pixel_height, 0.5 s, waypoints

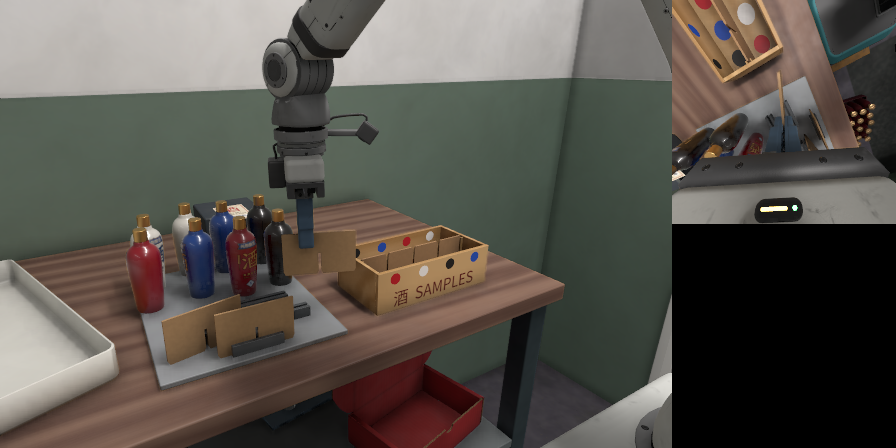R -43 235 605, 2 100 0, 13 0 -99, 2. Base. Camera 363, 0 33 94, 100 0 0

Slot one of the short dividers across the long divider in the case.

R358211142498600492498 B500500500
